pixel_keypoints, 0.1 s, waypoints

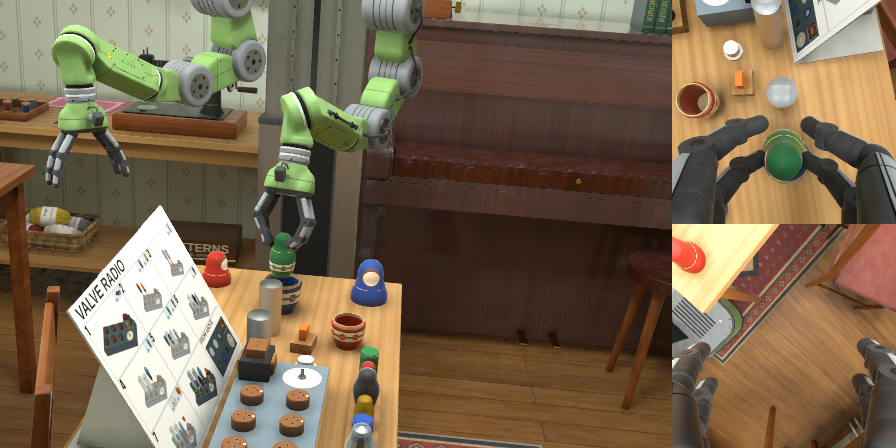R -508 -101 1726, 2 96 26, -77 18 -61, 126, tips 18 -74 147, 18 74 147, -18 74 147, -18 -74 147. L -105 32 1610, -16 99 0, -96 -15 23, 28, tips 18 22 146, 18 -22 147, -18 -23 147, -18 23 147. Base. Camera 759, 6 -94 -35

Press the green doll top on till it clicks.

R247338500286417500219433500r500500500 L481439497460529497486534497t500500500i500500500m500510498r500491498 B500500500
